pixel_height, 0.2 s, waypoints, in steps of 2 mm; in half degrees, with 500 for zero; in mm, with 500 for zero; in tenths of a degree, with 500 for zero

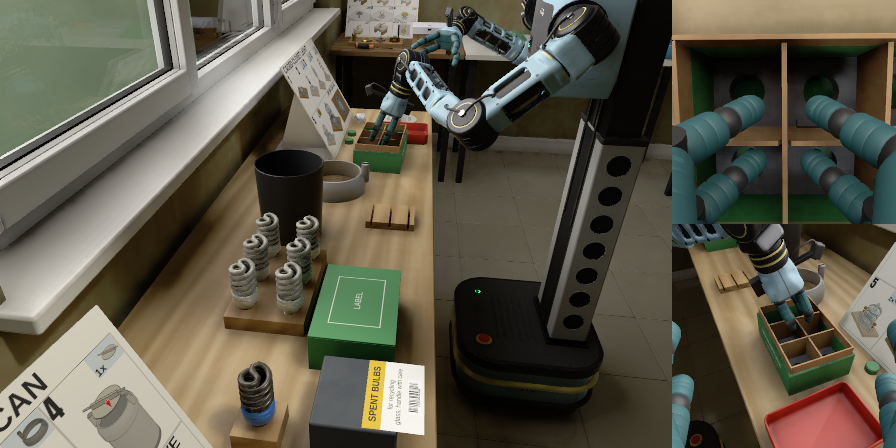R 296 354 1611, -53 30 -79, -83 0 56, 112, tips 19 -66 131, 19 66 131, -19 66 131, -19 -66 131. L 123 534 1397, -34 94 7, 23 1 97, 22, tips 19 20 131, 19 -19 131, -19 -18 131, -19 18 131. Base. Camera 1373, 0 51 86, 100 0 0

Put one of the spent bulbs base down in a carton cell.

R434053510500500500500t500500500i500500500m500500500r500500500 L378123443501502504531t500515500i500484500m500484500r500516500
